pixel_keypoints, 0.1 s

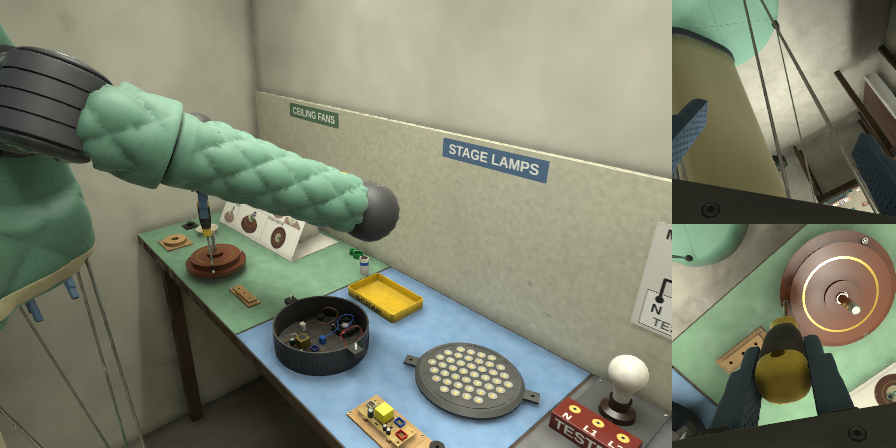R -340 -33 1236, -2 92 40, -22 -39 89, 31. L -730 214 1249, 50 86 -13, 85 -52 -13, 110. Base. Camera 679, -2 -91 -41

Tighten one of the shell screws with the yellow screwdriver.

R364408499370480503367472494 L202561500 B500500500
